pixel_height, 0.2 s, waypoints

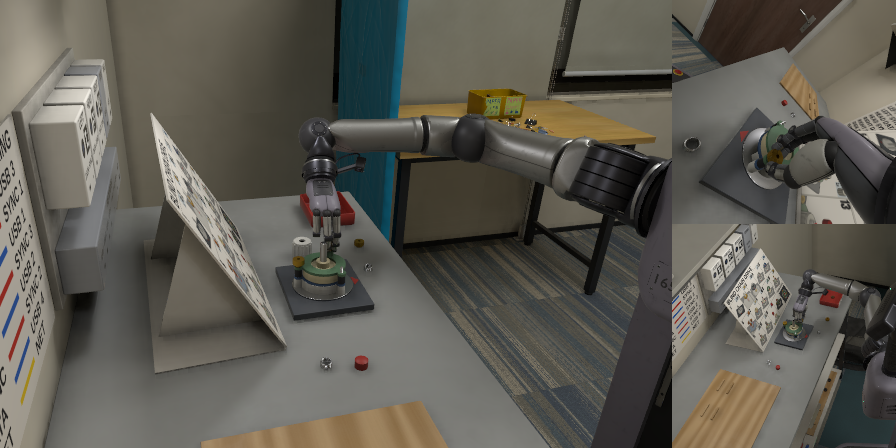R 5 472 897, 2 99 -12, 13 -12 -98, 13, tips 12 25 104, 20 51 105, 5 51 106, -8 34 55. Base. Camera 546, 2 43 90, 100 -4 0

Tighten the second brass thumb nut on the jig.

R329242074499561500487t502520494i498487496m499490494r500500498 B500500500
